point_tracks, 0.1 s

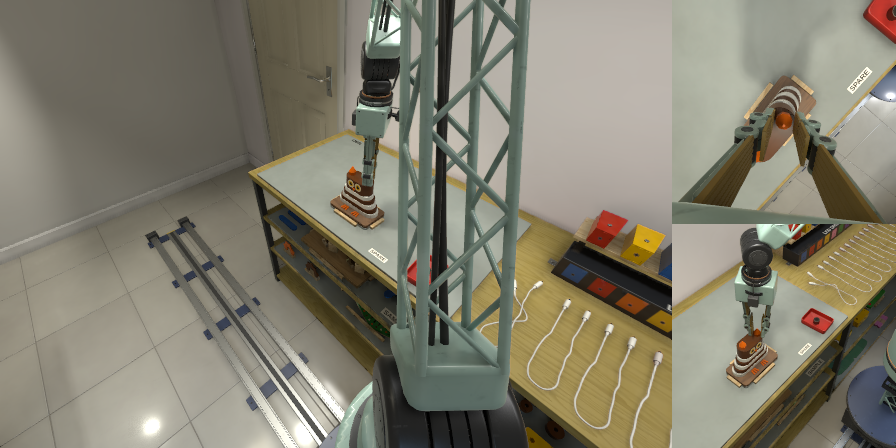R 108 -158 961, 0 73 68, -29 66 -70, 31. Camera 727, 0 -73 -68
0: (371.1, 140.8, 0.879)
1: (369.7, 170.5, 0.979)
2: (366.4, 179.0, 0.944)

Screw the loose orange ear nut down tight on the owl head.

0: (371.1, 140.8, 0.879)
1: (367.0, 170.3, 0.980)
2: (369.2, 179.1, 0.943)
